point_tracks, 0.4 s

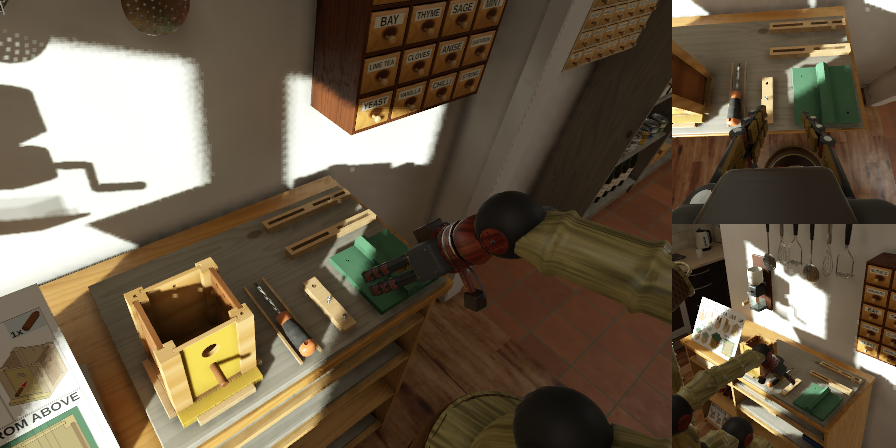R 93 87 760, -43 31 85, 78 -35 52, 56. Base. Camera 739, 10 -73 -67
0: (429.8, 255.8, 0.658)
1: (371.9, 281.7, 0.740)
2: (403.0, 263.9, 0.780)
base: (0.000, 0.000, 0.000)

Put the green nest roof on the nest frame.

0: (450.2, 234.5, 0.730)
1: (397.2, 262.8, 0.812)
2: (424.7, 247.3, 0.851)
